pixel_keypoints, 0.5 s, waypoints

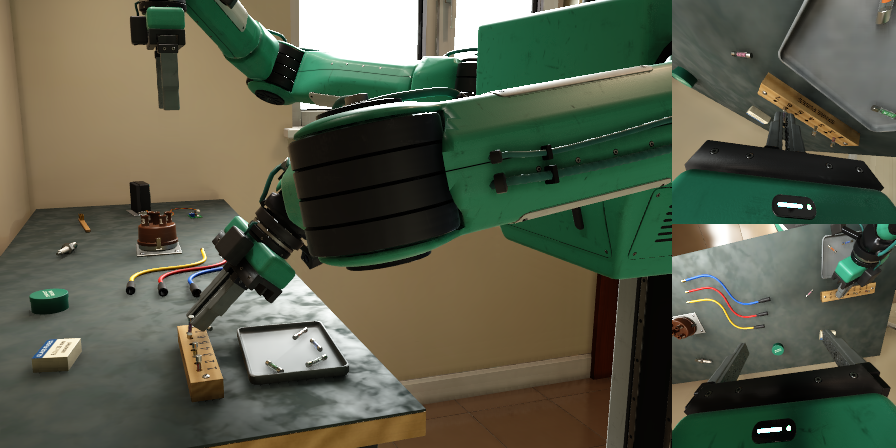R -237 -174 929, 1 98 20, 30 18 -93, 110. L -165 113 802, -67 75 0, 51 46 -73, 5. Camera 1117, -1 -98 -20

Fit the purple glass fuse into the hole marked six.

R328184500330315500336316500 L430530500369647500363634496
